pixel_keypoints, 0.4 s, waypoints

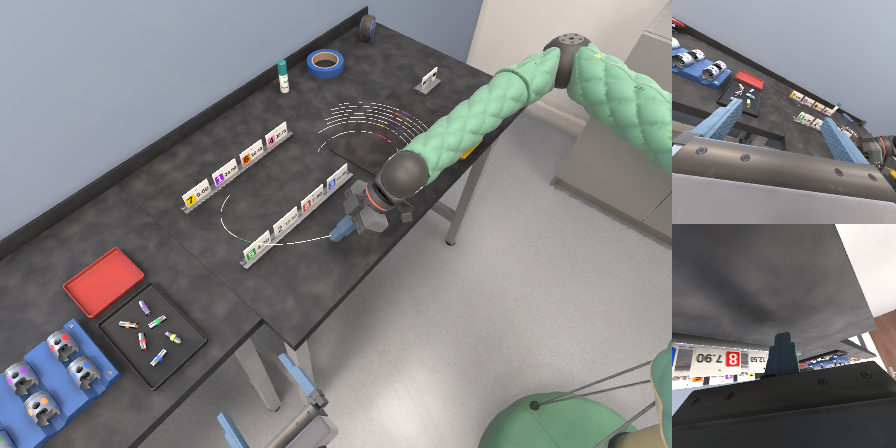R 1 24 947, -63 57 53, 25 79 -56, 0. L -116 246 640, -63 -59 50, 72 -68 11, 110. Camera 826, -1 -57 -82

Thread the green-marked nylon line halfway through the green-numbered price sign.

R540456526502502516506513516 L469850501453700500388796500
